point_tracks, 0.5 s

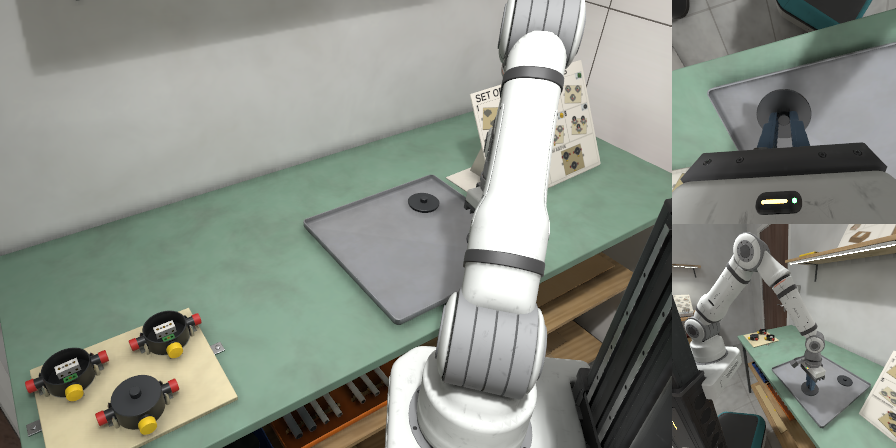R 327 23 1198, 0 79 61, -92 24 -31, 16. Base. Camera 824, 0 -80 -60
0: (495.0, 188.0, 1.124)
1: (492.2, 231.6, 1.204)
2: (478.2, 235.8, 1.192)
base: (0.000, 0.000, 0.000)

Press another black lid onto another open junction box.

0: (441.0, 193.6, 1.083)
1: (438.4, 239.5, 1.159)
2: (430.2, 242.1, 1.153)
